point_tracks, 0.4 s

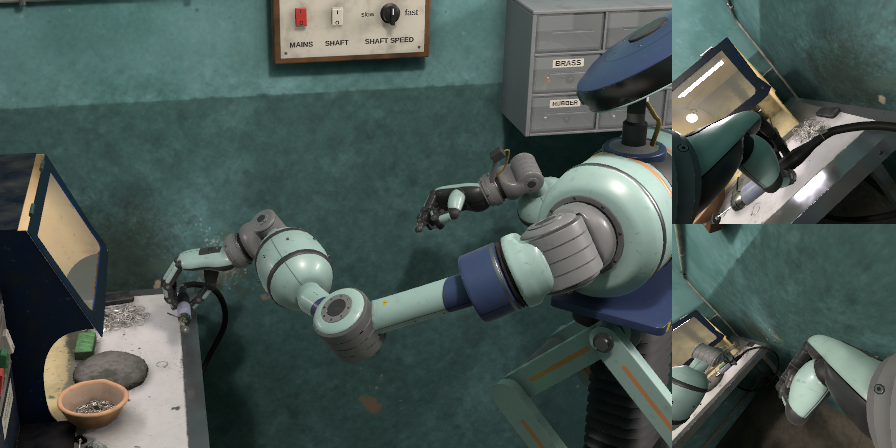R 161 7 2106, -65 68 -34, -61 -20 77, 0, tips 21 44 80, 17 48 125, 6 43 74, -10 40 66. L -283 141 2067, -37 87 32, 93 35 12, 17, tips 16 -28 124, 20 -62 125, 3 -60 125, -12 -58 122. Camera 1015, -1 -92 -40
0: (459.6, 183.9, 2.147)
1: (424.2, 227.8, 2.098)
2: (417.1, 225.7, 2.114)
3: (0.021, 0.044, 0.080)
4: (0.017, 0.048, 0.125)
5: (0.006, 0.043, 0.074)
6: (-0.010, 0.040, 0.066)
10: (203.2, 243.3, 2.029)
11: (191.3, 303.1, 2.069)
12: (172.1, 296.2, 2.065)
13: (0.016, -0.028, 0.124)
14: (0.020, -0.062, 0.125)
15: (0.003, -0.060, 0.125)
16: (-0.012, -0.058, 0.122)

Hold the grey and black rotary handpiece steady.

0: (459.7, 183.8, 2.146)
1: (424.3, 227.8, 2.098)
2: (417.2, 225.7, 2.114)
10: (241.5, 242.6, 2.037)
11: (210.7, 299.1, 2.055)
12: (200.3, 292.3, 2.052)
13: (0.016, -0.053, 0.115)
14: (0.020, -0.048, 0.120)
15: (0.004, -0.054, 0.122)
16: (-0.012, -0.054, 0.120)
